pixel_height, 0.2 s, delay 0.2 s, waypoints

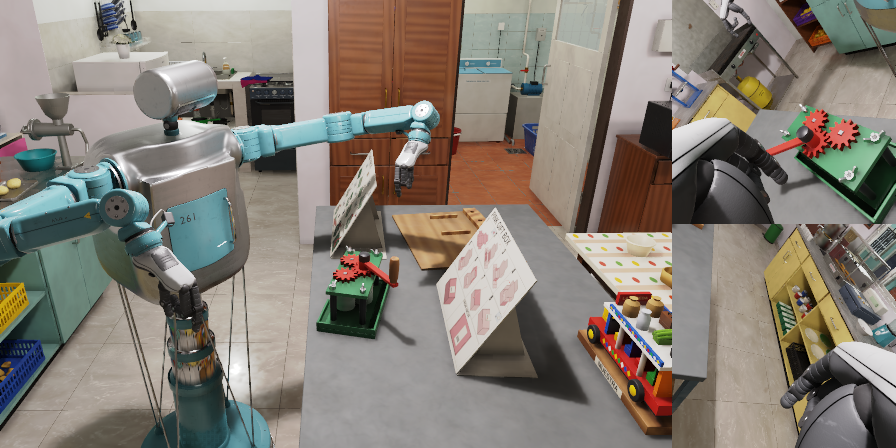R -284 554 824, 0 100 0, 79 0 -62, 41, tips 15 8 124, 15 85 126, 6 43 74. L 197 545 1471, 0 100 0, 49 0 87, 40, tips 15 -9 124, 15 -84 125, 6 -44 75. Base. Camera 854, 0 41 91, 100 1 0

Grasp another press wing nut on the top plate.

done
